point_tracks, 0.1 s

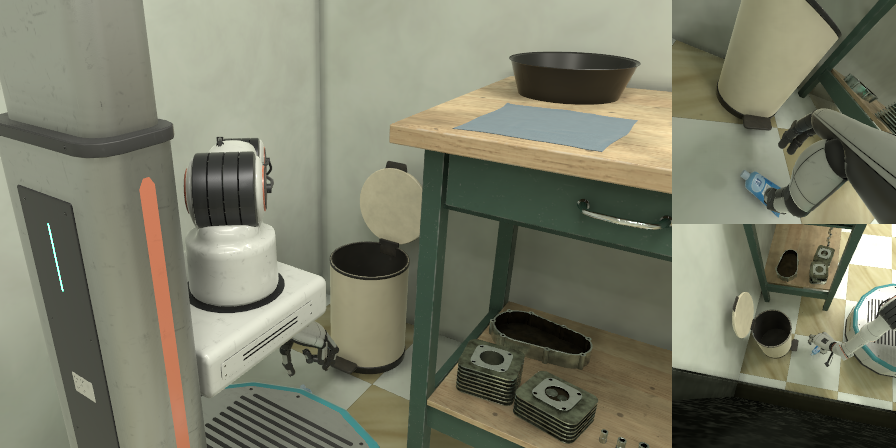R -81 406 1677, 4 91 41, 94 -17 28, 76, tips 21 18 177, 34 115 178, 9 115 178, -14 57 94, -30 55 84. Camera 1173, 0 -92 -40
0: (304.1, 329.7, 1.628)
1: (290.7, 368.8, 1.663)
2: (322.7, 360.9, 1.690)
3: (0.021, 0.018, 0.177)
4: (0.034, 0.115, 0.178)
5: (0.009, 0.115, 0.178)
6: (-0.014, 0.057, 0.094)
7: (-0.030, 0.055, 0.084)

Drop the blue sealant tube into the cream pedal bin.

0: (304.3, 343.6, 1.641)
1: (289.7, 381.8, 1.676)
2: (321.7, 374.8, 1.702)
3: (0.022, 0.018, 0.177)
4: (0.033, 0.116, 0.178)
6: (-0.014, 0.057, 0.093)
7: (-0.029, 0.055, 0.084)
